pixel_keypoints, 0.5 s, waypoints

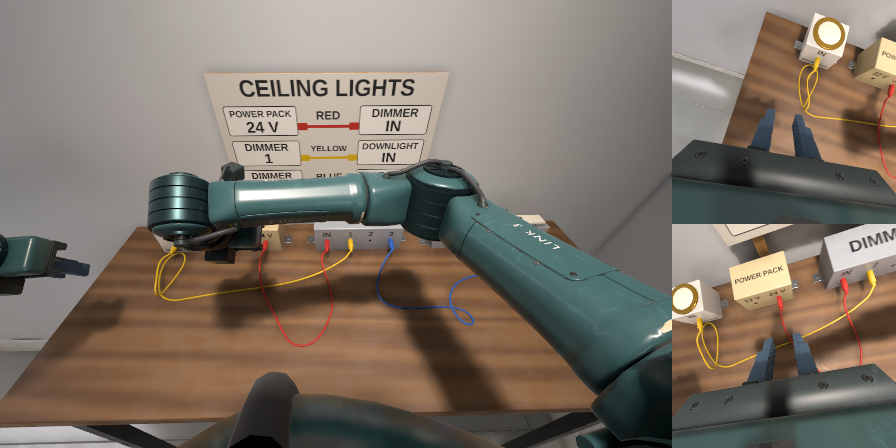R -170 39 493, -1 27 96, 100 1 1, 26. L -443 77 443, -5 31 95, 99 -7 8, 26. Base. Head -12 42. Camera 513, 0 -74 -67

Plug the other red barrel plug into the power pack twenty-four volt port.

done
